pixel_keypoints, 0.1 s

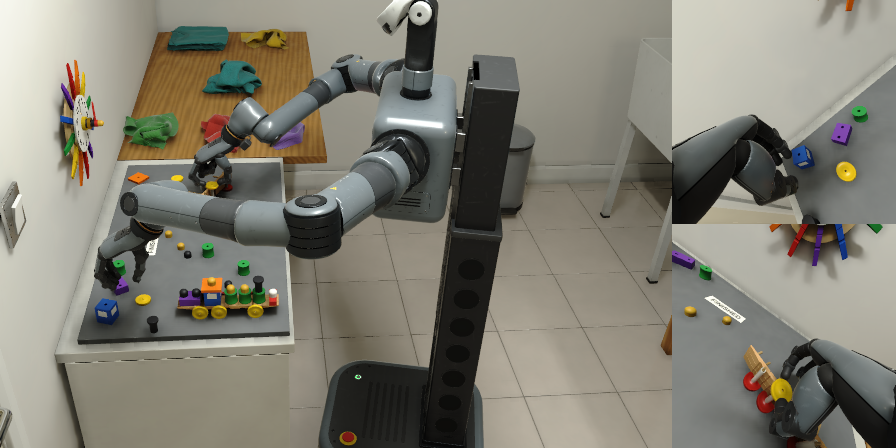R -330 -104 1950, -3 85 52, -100 0 -5, 16, tips 17 24 108, 26 67 110, 6 45 63, -14 43 57. L -431 107 1511, -2 83 55, 100 -1 5, 25, tips 17 -26 123, 25 -67 125, 6 -67 124, -14 -67 121. Base. Camera 1073, 3 -83 -55

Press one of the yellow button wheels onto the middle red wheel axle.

R373379500379440500372440500t502510496i499488495m500500501r500500500 L282504500299576500281576500t500500500i500500500m500500500r500500500
